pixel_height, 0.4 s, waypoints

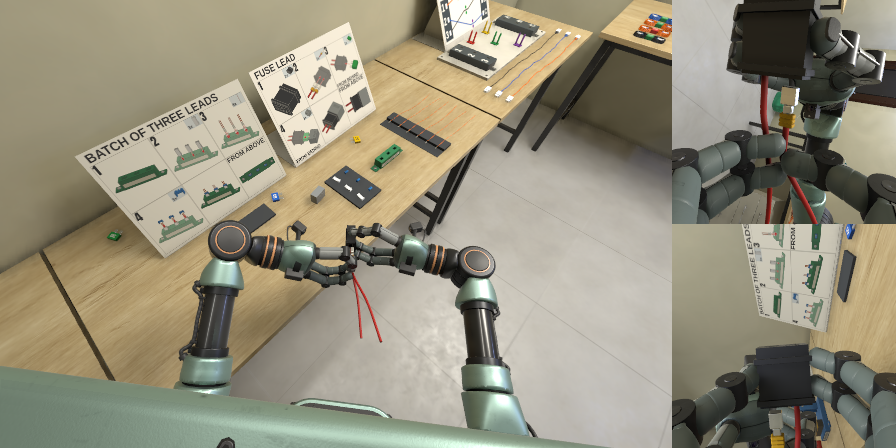R 40 551 342, -95 4 31, 3 100 -4, 33, tips 0 -25 145, 12 26 146, -12 25 146. L 34 543 267, 93 38 -3, 38 -93 3, 0, tips 0 7 129, 12 -7 131, -12 -5 131. Base. Camera 725, 0 82 57, 100 0 0

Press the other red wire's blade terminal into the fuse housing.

R354238174500500500485t500520493i500481494m500486496 L353267182498497504500t500484487i500514491m500515490 B500500500
